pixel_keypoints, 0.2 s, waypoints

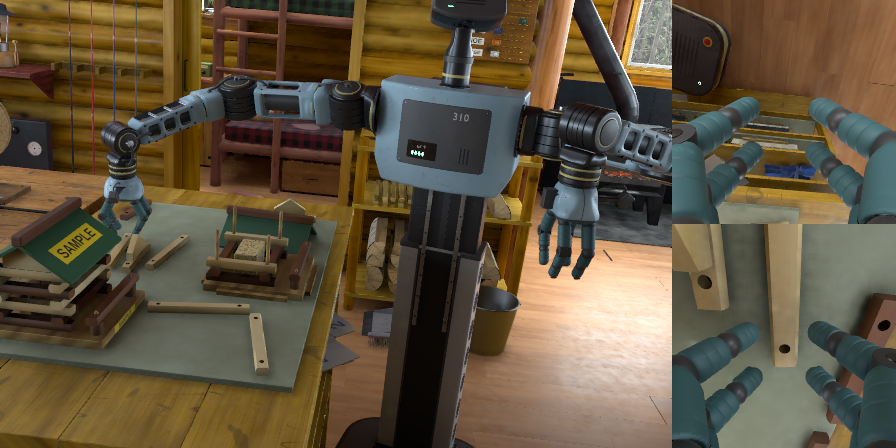R -493 10 1587, -8 91 42, -100 -6 -5, 32, tips 18 -24 131, 19 24 131, -19 24 131, -19 -24 131. L 359 63 1080, -8 94 34, 2 34 -94, 32, tips 19 24 131, 19 -24 131, -19 -24 131, -19 24 131. Base. Camera 629, 8 -94 -34

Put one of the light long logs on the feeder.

R288447504301518504282517504t500501500i500500500m500500500r500501500 L737451500726566502716549498t500500500i500500499m500500500r500499499 B500500500
